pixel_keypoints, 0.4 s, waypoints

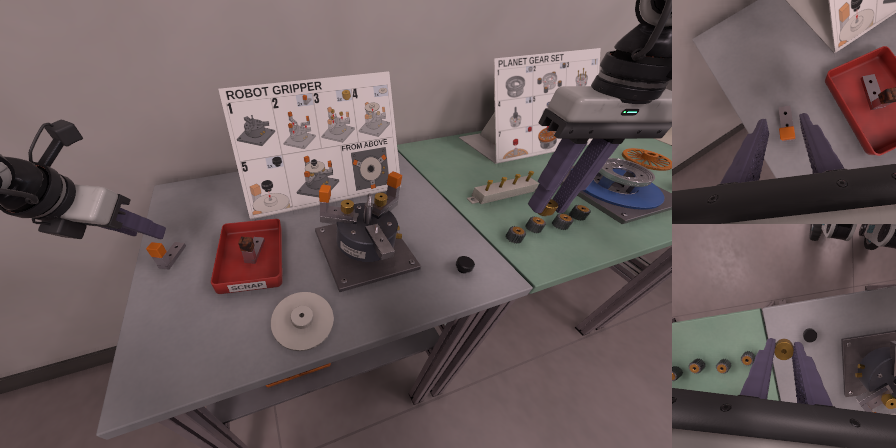R 334 -33 444, 0 73 68, -100 1 -1, 24. L -361 12 534, 8 27 96, 99 10 -11, 44. Head -1 43. Camera 475, 0 -73 -68

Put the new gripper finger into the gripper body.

R759358499716467499705467500 L272516583337540566308535565 E499500
